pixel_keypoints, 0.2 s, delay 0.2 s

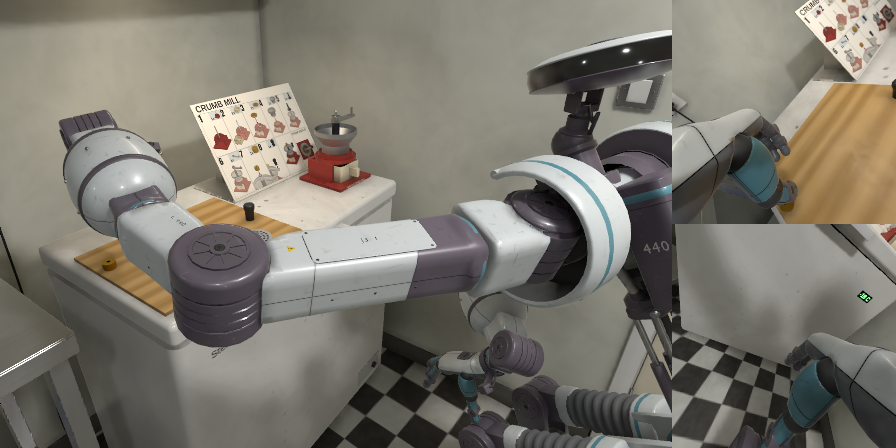R 285 430 1128, -1 88 47, -64 -37 68, 119, tips 21 -14 152, 30 130 154, 6 130 155. L -467 -11 1006, -1 88 47, 47 42 -77, 44, tips 22 -26 153, 34 -90 154, 9 -90 154. Base. Camera 1428, 1 -88 -47

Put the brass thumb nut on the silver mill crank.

R620704500t500500500i500500500m500500500 L256454484269540481268518488t500500500i500500500m500499500 B500500500
